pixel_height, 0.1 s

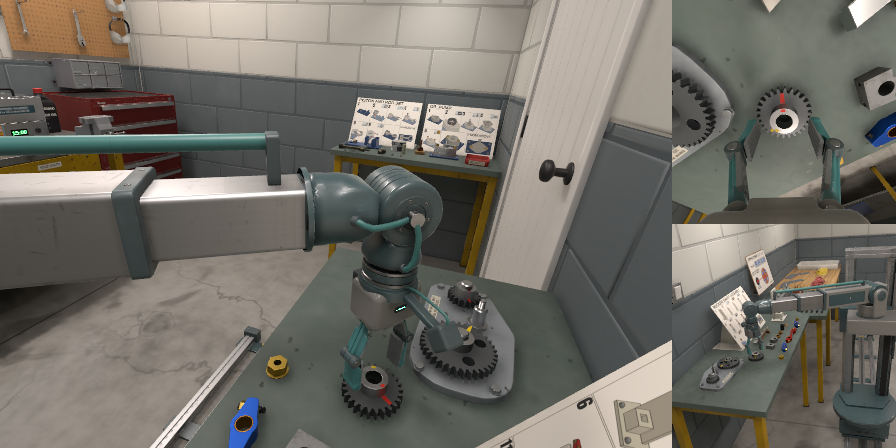R 75 350 350, 0 100 0, -83 0 -56, 62. Base. Camera 399, 3 39 92, 100 -7 0

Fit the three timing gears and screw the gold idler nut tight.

R374369041500500500500 B500500500
